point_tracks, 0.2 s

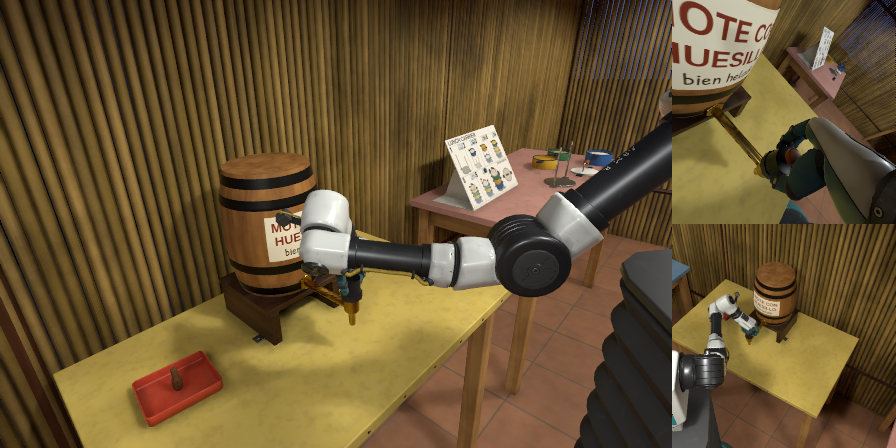R 30 123 811, 6 91 40, 48 -38 79, 32, tips 15 23 124, 24 70 125, 7 70 125, -10 43 56, -22 42 51. Base. Camera 621, -5 -92 -40
0: (347.0, 229.8, 0.762)
1: (343.7, 288.5, 0.790)
2: (355.0, 276.0, 0.831)
3: (0.015, 0.023, 0.124)
4: (0.024, 0.070, 0.125)
5: (0.007, 0.070, 0.125)
6: (-0.010, 0.043, 0.056)
7: (-0.022, 0.042, 0.051)
base: (0.000, 0.000, 0.000)

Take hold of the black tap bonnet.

0: (347.8, 229.3, 0.762)
1: (346.2, 286.4, 0.795)
2: (353.9, 277.5, 0.825)
3: (0.016, 0.032, 0.122)
4: (0.024, 0.066, 0.124)
5: (0.007, 0.066, 0.123)
6: (-0.011, 0.043, 0.056)
7: (-0.022, 0.041, 0.051)
